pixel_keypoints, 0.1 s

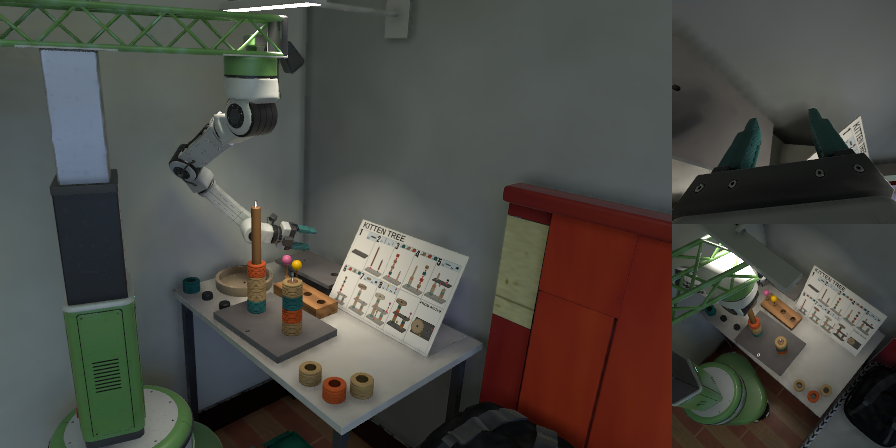R -101 56 1868, 88 13 46, 36 -81 -46, 64. Base. Camera 1541, 4 -95 -31

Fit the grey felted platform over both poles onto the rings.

R434525508460547504467518510 B500500500
